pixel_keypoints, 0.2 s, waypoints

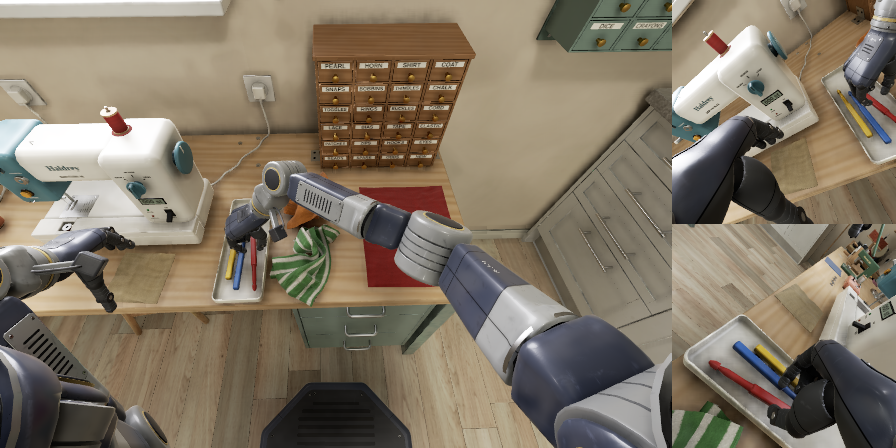R -207 58 724, 0 57 82, -98 15 -11, 13, tips 15 27 124, 16 66 126, 6 43 74, -10 41 66, -21 39 60. L -379 85 516, 0 57 82, 17 81 -56, 96, tips 15 12 123, 21 -106 124, 4 -106 125, -13 -107 122, -28 -104 102. Base. Head 0 55. Camera 903, 0 -57 -82

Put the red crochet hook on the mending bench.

R402491500419532499410535501t500505499i500494499m500500499r500500499l500500500 L232516500274619500290529500 B500500500
